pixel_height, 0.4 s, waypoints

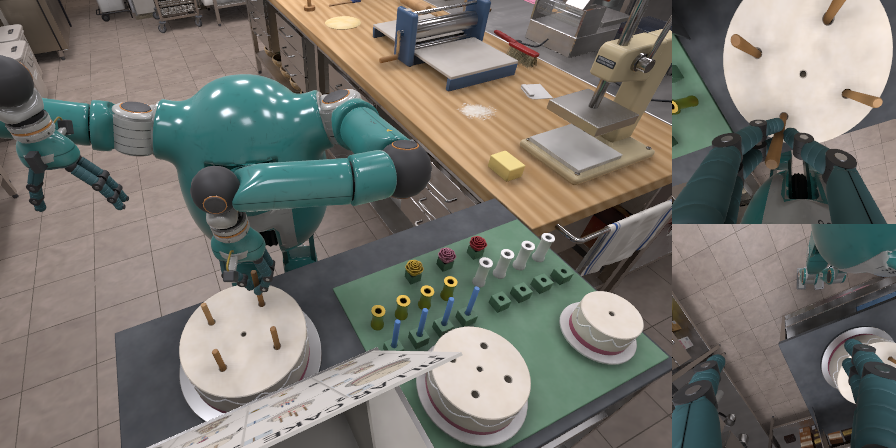R -490 489 558, 0 100 0, 100 0 8, 126, tips 0 -75 146, 12 74 147, -12 74 147. L -172 616 458, 7 100 1, -100 7 3, 0, tips 0 7 146, 12 -9 147, -12 -9 147. Base. Camera 786, -2 71 71, 100 2 0

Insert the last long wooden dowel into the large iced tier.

R079201297 L256294131500500500500t500496499i500501500m500502499 B500500500
